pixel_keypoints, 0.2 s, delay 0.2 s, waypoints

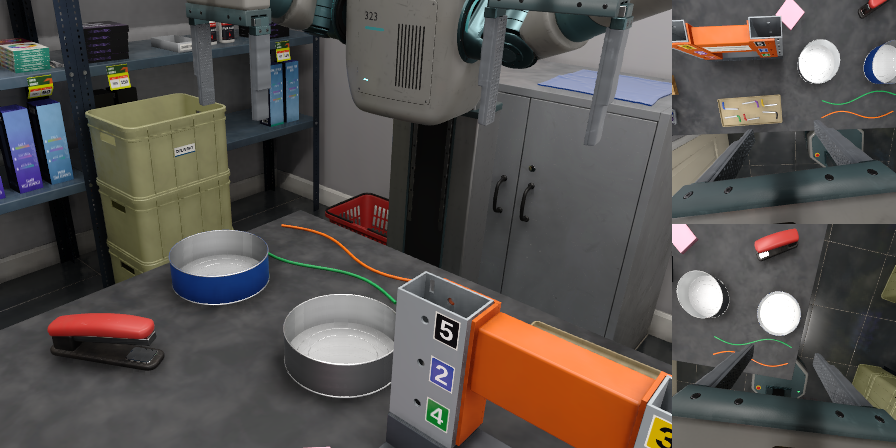R -154 -180 903, -2 90 43, -76 -29 58, 110. L 225 -113 675, -1 90 43, -80 -27 54, 110. Camera 493, 1 -90 -43

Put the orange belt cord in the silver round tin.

R423240556431370556408343550 L665251611618399557697404633
